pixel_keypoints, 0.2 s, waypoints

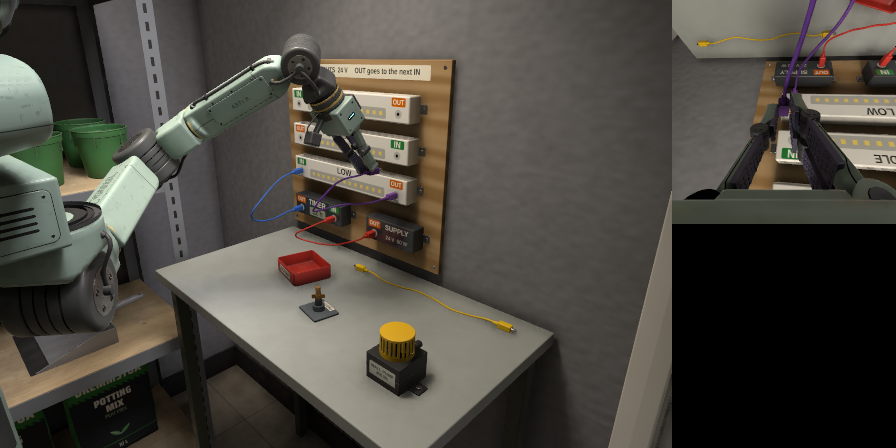R 62 -127 946, 50 65 57, -61 -20 76, 13. Base. Camera 1323, -2 -94 -35

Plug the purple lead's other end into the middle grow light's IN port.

R509324518540391527532391515 B500500500
